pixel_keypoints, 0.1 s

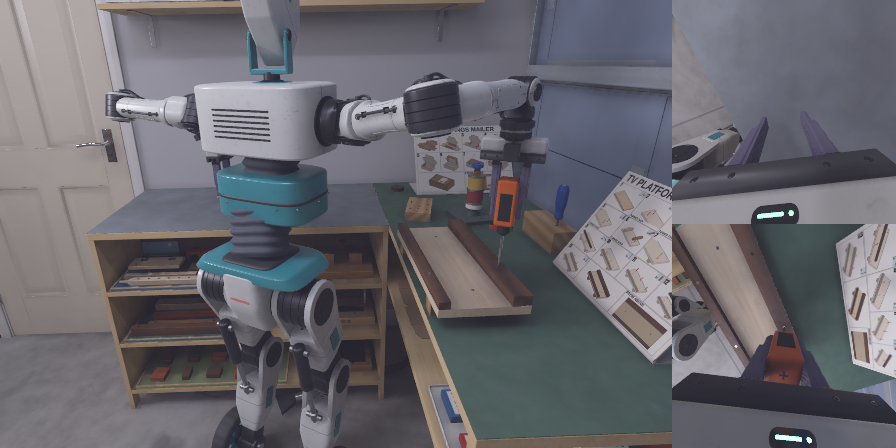R 384 -28 945, 2 94 35, 88 15 -45, 42. L -417 -128 1564, 2 93 36, 19 -36 91, 60. Base. Camera 542, -2 -93 -36

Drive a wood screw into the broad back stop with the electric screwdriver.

R674407503655482501679488505 L385401500393443500384452500 B500500500
